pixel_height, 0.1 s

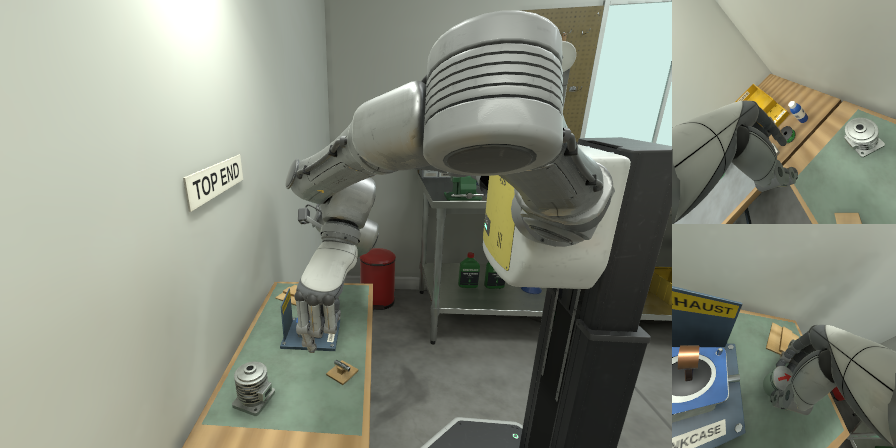R -47 490 828, -1 100 1, -69 -1 73, 33, tips 14 24 134, 26 73 136, 6 74 135, -11 43 69. L -39 356 493, 0 100 0, 38 0 93, 23, tips 14 -23 134, 16 -78 135, 6 -47 80, -11 -43 71. Base. Camera 522, -1 33 94, 100 3 0

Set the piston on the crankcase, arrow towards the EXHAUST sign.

R323297032500500500485t501515497i499491498m500494498r500500497 L318332166500500500501t500501500i500500500m500500500r500500500 B500500500
